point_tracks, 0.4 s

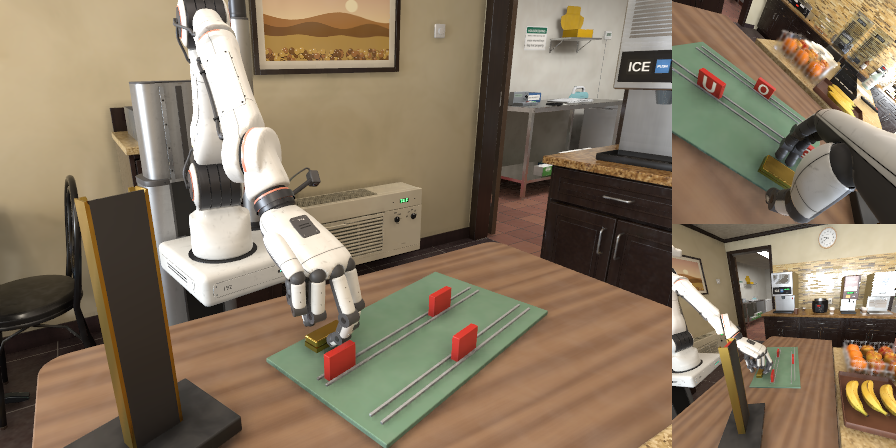R -20 158 735, 2 95 32, 69 22 -69, 47, tips 21 33 177, 34 102 178, 9 102 178, -14 57 94, -30 56 84. Camera 421, -2 -95 -32
0: (320.2, 252.4, 0.697)
1: (308.9, 314.4, 0.758)
2: (337.2, 329.9, 0.712)
3: (0.021, 0.033, 0.177)
4: (0.034, 0.102, 0.178)
5: (0.009, 0.102, 0.178)
6: (-0.014, 0.057, 0.094)
7: (-0.030, 0.056, 0.084)

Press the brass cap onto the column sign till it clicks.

0: (320.3, 254.7, 0.698)
1: (311.9, 318.0, 0.755)
2: (334.2, 330.3, 0.718)
3: (0.021, 0.040, 0.177)
4: (0.034, 0.094, 0.178)
5: (0.009, 0.093, 0.178)
